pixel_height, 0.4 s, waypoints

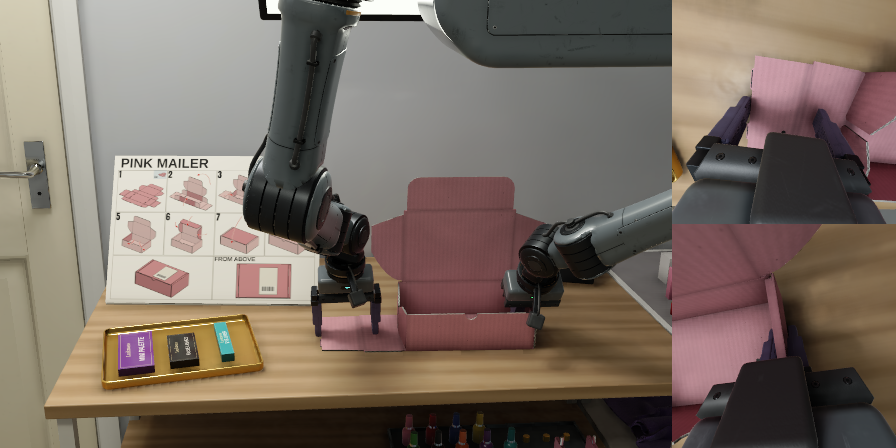R 338 632 1340, -1 83 56, 100 0 3, 14. L 18 638 1318, 2 96 26, 100 -3 3, 92. Base. Camera 655, 0 32 95, 100 0 0

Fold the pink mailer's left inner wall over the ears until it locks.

R520319018502502500497 L350321024500500500500 B500500500
